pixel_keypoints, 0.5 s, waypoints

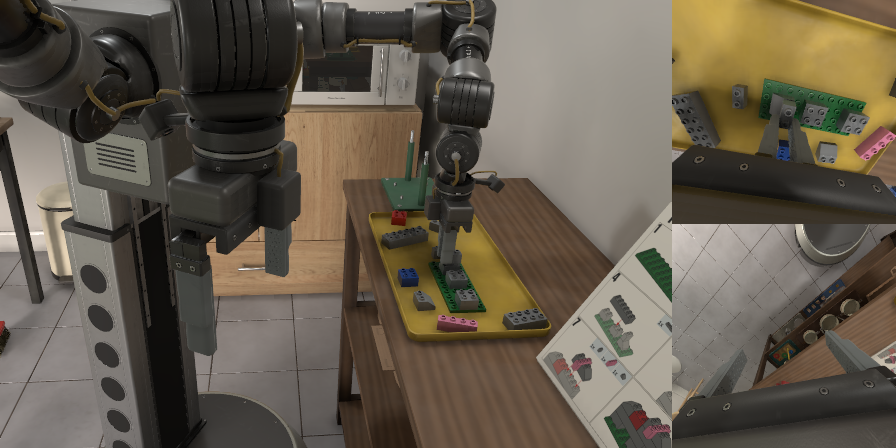R -76 59 493, -4 89 46, 38 -41 83, 110. L 202 55 1112, -3 89 46, 10 46 -88, 15. Base. Camera 603, 4 -89 -46

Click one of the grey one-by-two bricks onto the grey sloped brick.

L614464505608555510605547499 B500500500
